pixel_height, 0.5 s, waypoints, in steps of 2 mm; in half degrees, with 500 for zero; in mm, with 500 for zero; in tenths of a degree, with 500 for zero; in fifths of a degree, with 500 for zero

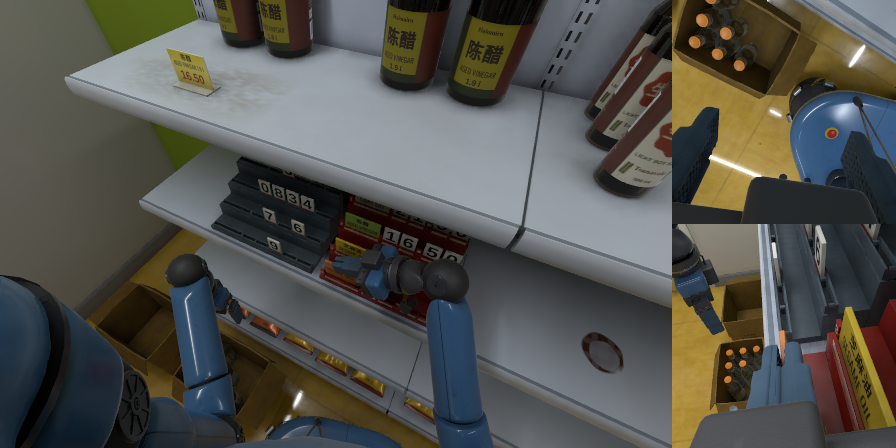R 10 558 341, -77 47 43, 46 -5 89, 4. L -306 771 320, 0 100 0, 99 0 -15, 94. Base. Head 13 51. Camera 1556, 0 77 63, 100 0 0

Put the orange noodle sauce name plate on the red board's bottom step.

R340267495501499501496 L219314393 B500500500
